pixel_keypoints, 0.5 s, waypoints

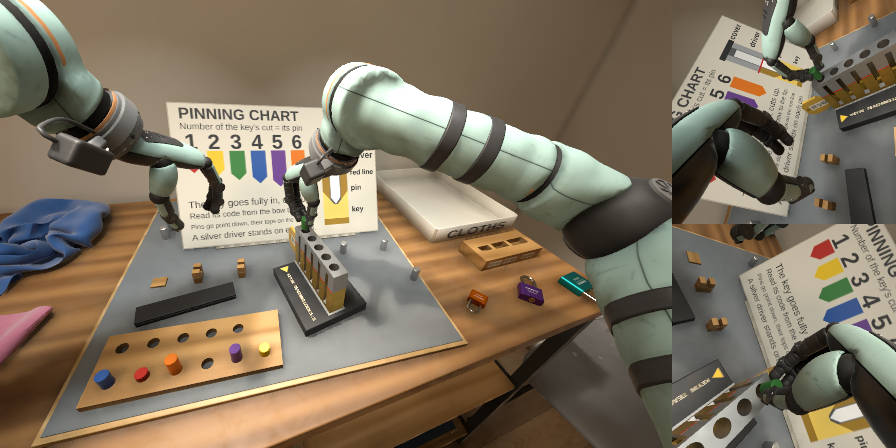R -51 -11 421, -1 83 56, -72 -39 57, 7, tips 13 28 105, 17 49 104, 3 48 105. L -182 -14 336, -9 80 59, -51 47 -72, 36, tips 13 -15 105, 18 -64 105, 3 -64 106. Base. Head -16 17. Camera 373, 9 -82 -57

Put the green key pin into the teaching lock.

R463392520471502523463495512t500506499i500497499m500498499 L333338500t500500500i500500500m500501500 B500500500
